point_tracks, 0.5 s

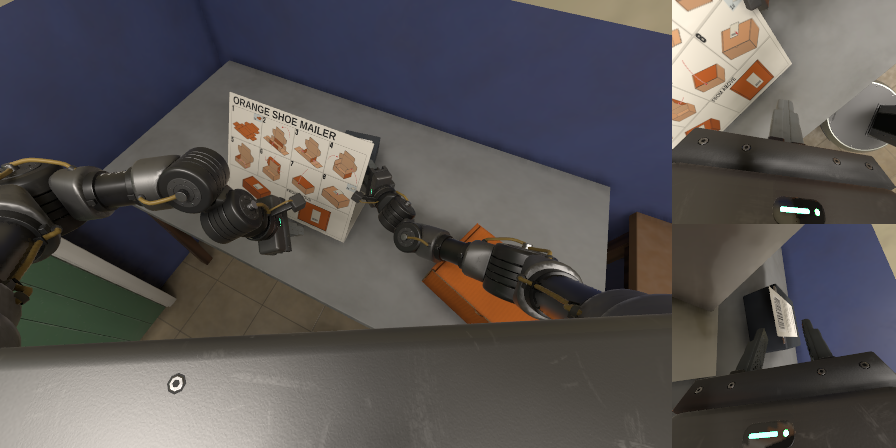R 85 -172 867, -35 -71 61, 6 -66 -74, 49. L -88 16 658, 39 14 91, 16 96 -21, 0. Base. Camera 763, 0 -49 -87
0: (380.5, 191.9, 0.793)
1: (361.5, 175.2, 0.892)
2: (364.6, 156.7, 0.841)
10: (264.5, 223.0, 0.549)
11: (297.2, 234.3, 0.656)
12: (296.1, 225.9, 0.660)
base: (0.000, 0.000, 0.000)

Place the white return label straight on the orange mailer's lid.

0: (375.2, 190.2, 0.816)
1: (358.4, 166.5, 0.893)
2: (359.2, 161.4, 0.877)
10: (264.4, 222.8, 0.549)
11: (297.2, 234.3, 0.656)
12: (296.0, 225.7, 0.661)
base: (0.000, 0.000, 0.001)
